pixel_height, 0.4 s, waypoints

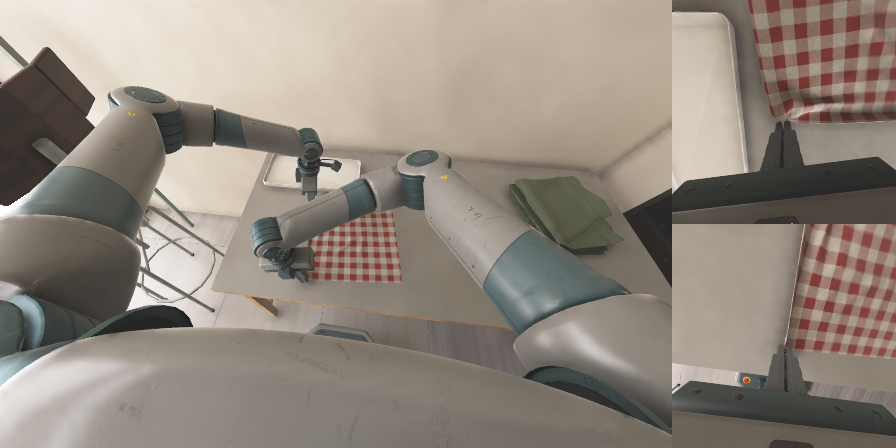R -99 669 221, 15 99 0, 99 -15 -2, 2. L -91 669 511, -5 100 0, 3 0 -100, 2. Base. Head 8 58. Camera 695, 0 85 53, 100 0 0

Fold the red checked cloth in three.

R301277026500500500520 L311201026500500500498 B500500500
